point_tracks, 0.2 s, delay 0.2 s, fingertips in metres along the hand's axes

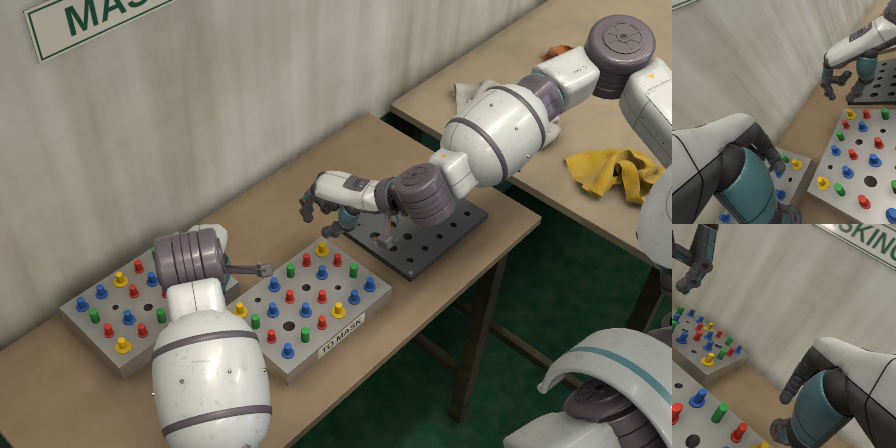R -32 -3 1501, -35 48 81, -77 -64 4, 11, tips 21 36 153, 23 80 155, 9 55 93. L -197 101 1318, -3 64 77, 15 76 -63, 30, tips 21 -23 153, 22 -93 155, 9 -54 93. Base. Camera 2031, 1 -69 -72
0: (341.2, 188.4, 1.405)
1: (324.2, 226.6, 1.501)
2: (311.7, 216.1, 1.502)
3 thumb: (0.021, 0.036, 0.153)
4 index: (0.023, 0.080, 0.155)
5 middle: (0.009, 0.055, 0.093)
10: (207.9, 239.1, 1.226)
11: (215.6, 297.3, 1.303)
12: (213.9, 272.4, 1.334)
13 thumb: (0.021, -0.023, 0.153)
14 index: (0.022, -0.093, 0.155)
15 middle: (0.009, -0.054, 0.093)
base: (0.000, 0.000, 0.000)

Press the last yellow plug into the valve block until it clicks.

0: (341.2, 188.4, 1.405)
1: (324.3, 226.5, 1.501)
2: (311.7, 216.0, 1.502)
5 middle: (0.009, 0.055, 0.092)
10: (201.9, 245.3, 1.206)
11: (210.3, 304.8, 1.282)
12: (208.6, 279.5, 1.314)
